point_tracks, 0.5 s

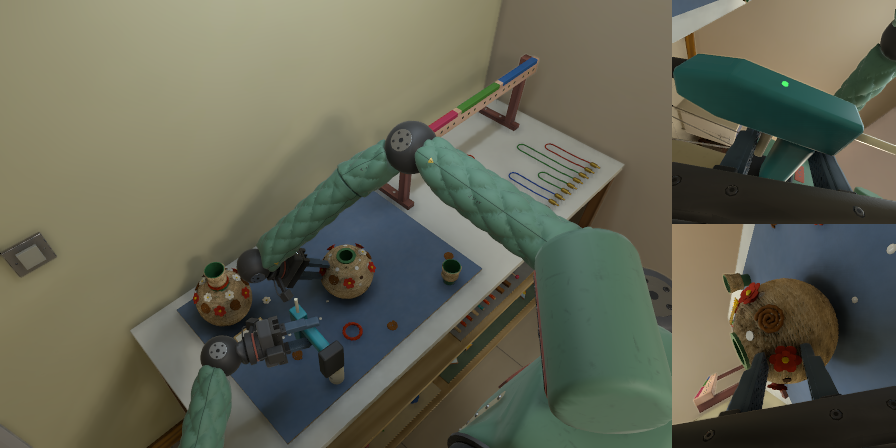R -41 128 1457, 81 10 58, -46 72 52, 36. L -47 236 1155, 96 -23 15, -9 -76 -64, 49. Base. Camera 2083, -4 -66 -75
0: (282.8, 266.7, 1.388)
1: (324.7, 262.0, 1.443)
2: (315.7, 275.6, 1.472)
10: (260.6, 344.4, 1.138)
11: (312.2, 319.9, 1.133)
12: (315.6, 339.5, 1.177)
base: (0.000, 0.000, 0.000)

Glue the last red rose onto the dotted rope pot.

0: (277.2, 266.7, 1.374)
1: (319.6, 262.2, 1.430)
2: (310.4, 275.8, 1.459)
10: (260.6, 344.3, 1.137)
11: (312.2, 320.0, 1.133)
12: (315.6, 339.3, 1.177)
